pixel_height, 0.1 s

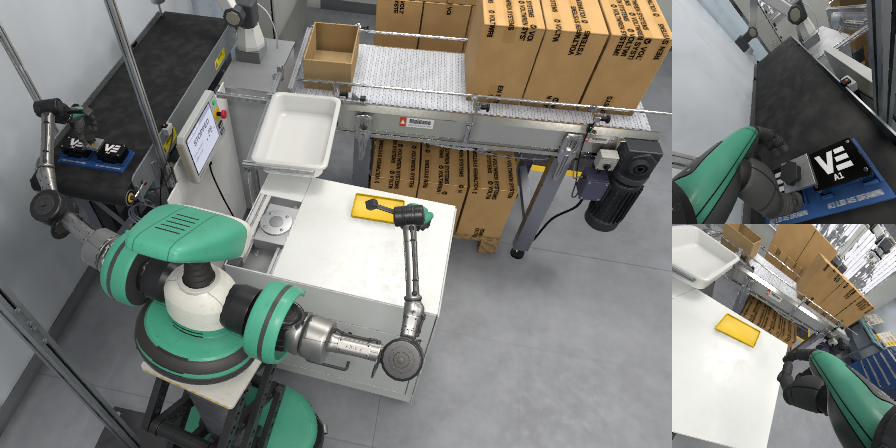R 210 1156 915, 0 100 1, 40 0 92, 0, tips 32 78 95, 29 110 121, 5 40 64, -10 37 58, -22 37 54. L -819 1203 1362, 0 100 -1, -3 -1 -100, 59, tips 15 -10 124, 24 -84 125, 6 -84 125, -10 -41 66, -21 -39 59. Base. Camera 1433, 1 77 63, 100 -1 0

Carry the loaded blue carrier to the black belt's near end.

R407232276t500500500i499500500m500500500r500500500l500500500 L085129253500500500501t500500500i500500500m500500500r500500500l500500500 B500500500
